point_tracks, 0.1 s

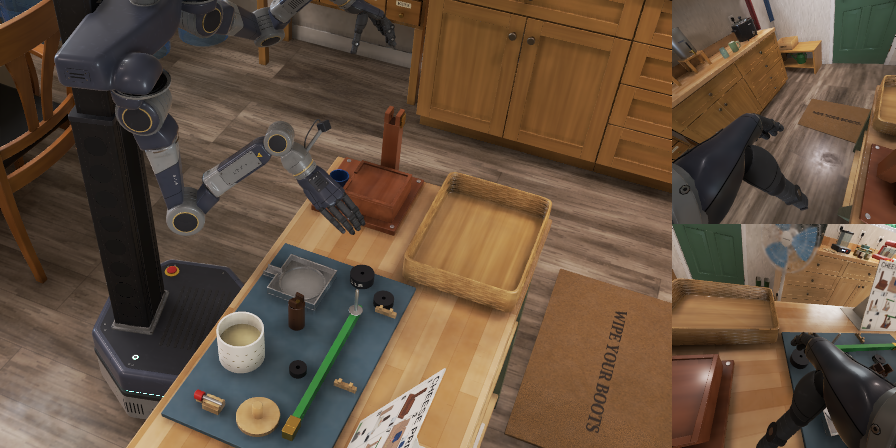R 12 -38 1996, 29 51 81, 62 55 -56, 96, tips 15 -32 111, 21 125 111, 4 126 113, -13 125 109, -29 121 89. L 101 -483 2248, 10 90 42, -90 26 -35, 96, tips 15 12 123, 21 -106 124, 4 -106 125, -13 -107 122, -28 -104 102. Base. Camera 1450, 3 -74 -68
0: (325.1, 179.9, 1.898)
1: (325.2, 194.5, 2.028)
2: (355.3, 220.4, 1.963)
3: (0.015, -0.032, 0.111)
4: (0.021, 0.125, 0.111)
5: (0.004, 0.126, 0.113)
6: (-0.013, 0.125, 0.109)
7: (-0.029, 0.121, 0.089)
10: (368.5, -0.2, 2.198)
11: (353.2, 48.8, 2.228)
12: (391.1, 40.7, 2.268)
13: (0.015, 0.012, 0.123)
14: (0.021, -0.106, 0.124)
15: (0.004, -0.106, 0.125)
16: (-0.013, -0.107, 0.122)
17: (-0.028, -0.104, 0.102)
base: (0.000, 0.000, 0.000)

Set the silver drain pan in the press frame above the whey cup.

0: (320.6, 191.8, 1.869)
1: (313.9, 208.9, 1.995)
2: (349.4, 232.4, 1.939)
10: (368.5, -0.2, 2.197)
11: (353.2, 48.8, 2.228)
12: (391.1, 40.7, 2.268)
